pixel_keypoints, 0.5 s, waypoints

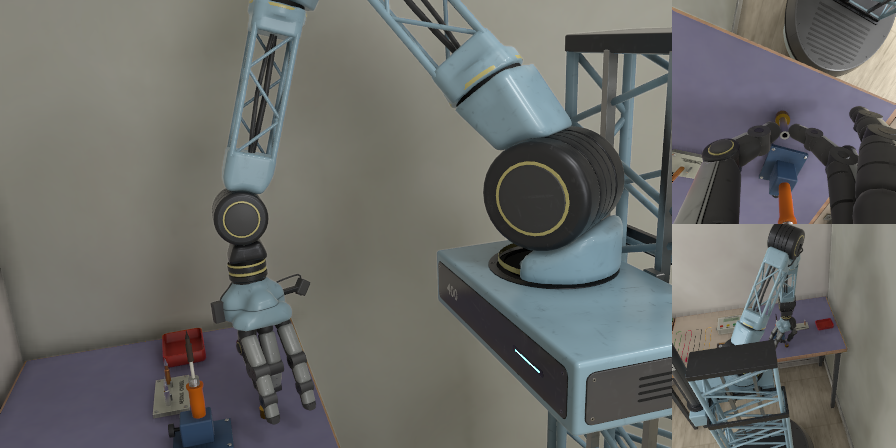R -116 254 1036, 11 97 22, 50 14 -86, 10, tips 0 -17 175, 30 94 177, 0 16 177, -30 96 176. Camera 591, -7 -96 -29

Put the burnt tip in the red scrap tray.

R411574480415675487427689474t500492500i500527483m500507500r500525484
